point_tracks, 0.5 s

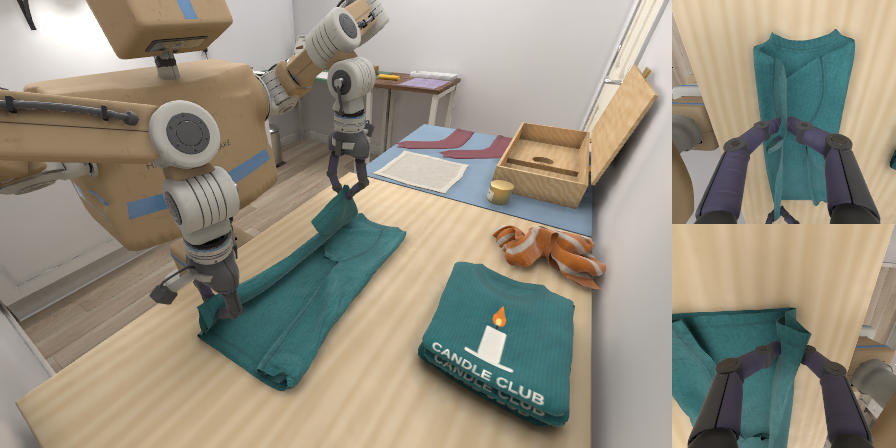R -196 144 522, -16 74 66, -80 -48 35, 0, tips 0 -9 144, 0 7 145. L 21 -68 690, -3 80 60, 82 36 -44, 0, tips 0 9 144, 0 -6 145. Base. Camera 468, -1 -82 -57
0: (211.1, 261.5, 0.443)
1: (222.5, 311.6, 0.518)
2: (214.5, 304.8, 0.525)
3: (0.000, -0.009, 0.144)
4: (0.000, 0.007, 0.145)
10: (347.3, 140.6, 0.618)
11: (348.3, 193.7, 0.685)
12: (340.8, 190.9, 0.694)
13: (0.000, 0.009, 0.144)
14: (0.000, -0.006, 0.145)
base: (0.000, 0.000, 0.000)

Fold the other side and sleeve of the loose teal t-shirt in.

0: (218.6, 268.5, 0.439)
1: (225.2, 314.7, 0.518)
2: (217.1, 307.3, 0.524)
3: (0.000, 0.014, 0.131)
4: (0.000, -0.026, 0.122)
10: (357.5, 151.1, 0.617)
11: (354.9, 202.6, 0.687)
12: (347.4, 199.3, 0.695)
13: (0.000, -0.014, 0.131)
14: (0.000, 0.028, 0.121)
